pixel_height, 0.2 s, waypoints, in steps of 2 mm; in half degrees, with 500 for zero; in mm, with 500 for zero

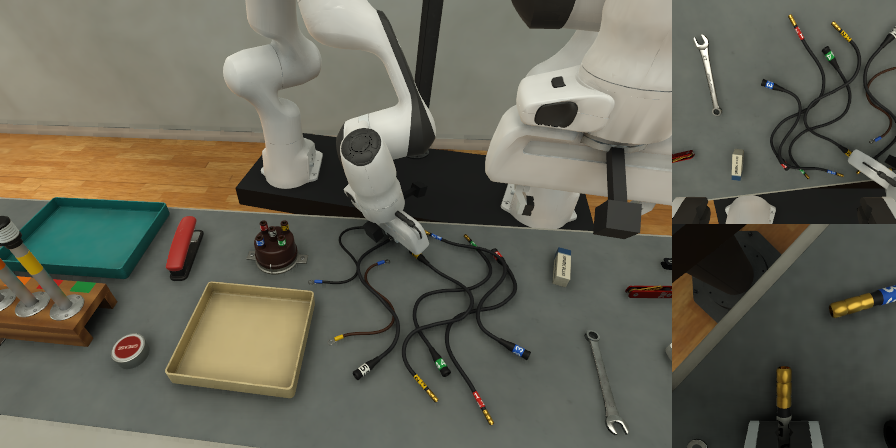R 108 602 626, 28 94 21, 60 0 -80, 6. L 252 288 330, 0 100 0, -96 0 28, 80. Camera 1440, -2 67 74, 100 3 0

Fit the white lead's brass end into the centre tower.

R392233418500500500494 L570209576
